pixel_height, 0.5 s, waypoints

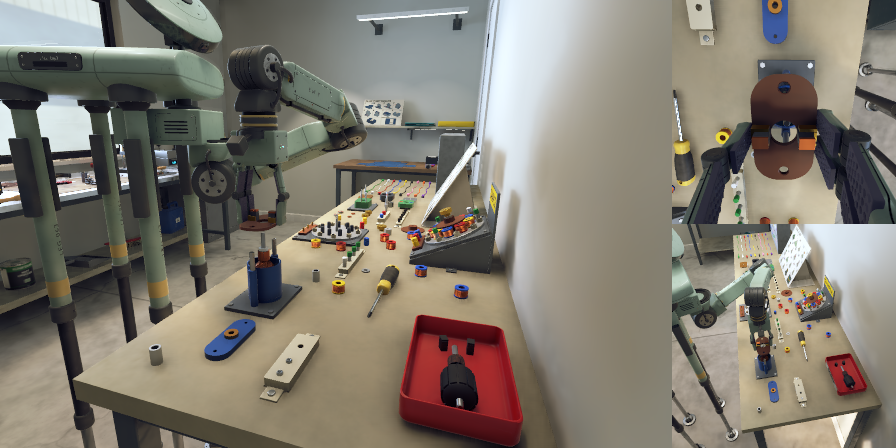R -131 159 651, 1 100 0, -95 1 31, 58. Base. Camera 331, 0 26 97, 100 -1 0

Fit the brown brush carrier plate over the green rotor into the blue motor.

R262221157500500501495 B500500500
